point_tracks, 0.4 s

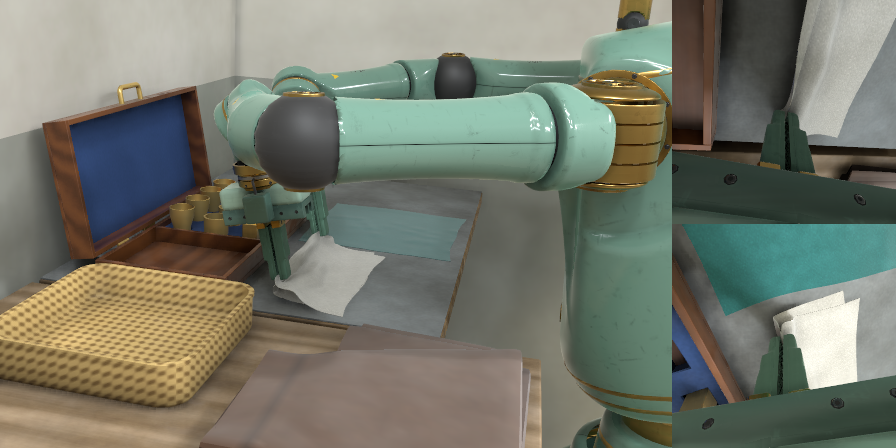R -26 6 1238, 16 96 24, 95 -9 -29, 2. L -75 61 1050, 16 96 25, 96 -9 -27, 2. Base. Camera 411, 5 -95 -29
0: (305.6, 152.6, 1.209)
1: (312.2, 227.5, 1.241)
2: (325.2, 226.2, 1.235)
10: (262.4, 182.0, 1.021)
11: (286.5, 267.9, 1.047)
12: (271.2, 269.2, 1.053)
base: (0.000, 0.000, 0.000)

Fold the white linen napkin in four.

0: (288.5, 162.6, 1.221)
1: (298.6, 236.2, 1.252)
2: (310.3, 234.7, 1.246)
10: (242.8, 193.6, 1.032)
11: (269.5, 277.8, 1.057)
12: (255.9, 279.4, 1.063)
